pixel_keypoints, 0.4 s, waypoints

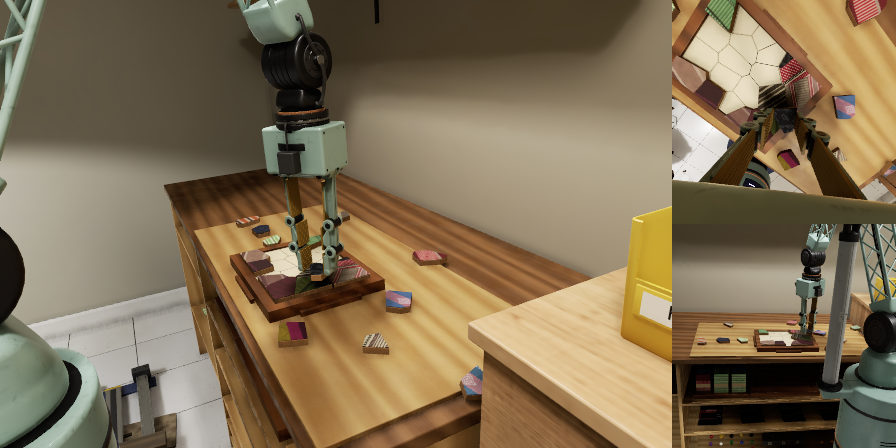R -35 62 854, 8 94 32, 86 10 -50, 42. Base. Camera 1230, -7 -94 -33

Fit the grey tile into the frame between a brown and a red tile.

R447449545448533551459547538 B500500500
